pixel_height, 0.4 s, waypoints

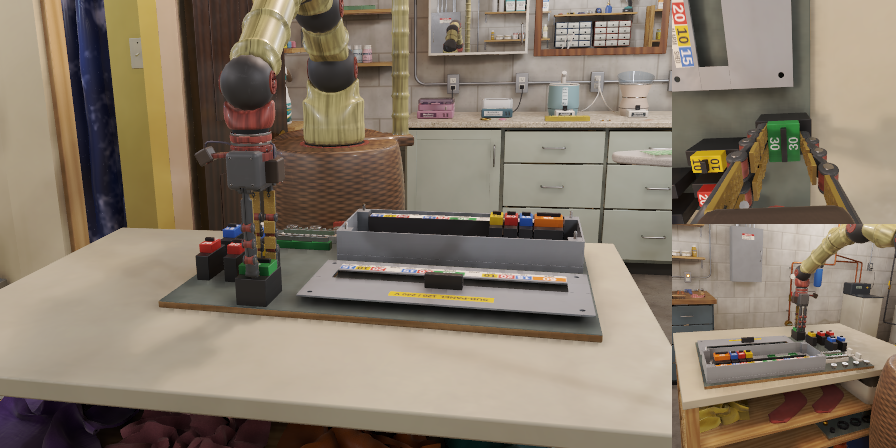R -134 332 1073, 0 100 0, -26 0 -97, 39. Camera 410, -1 25 97, 100 3 0

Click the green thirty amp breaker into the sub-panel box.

R274221135500500500491
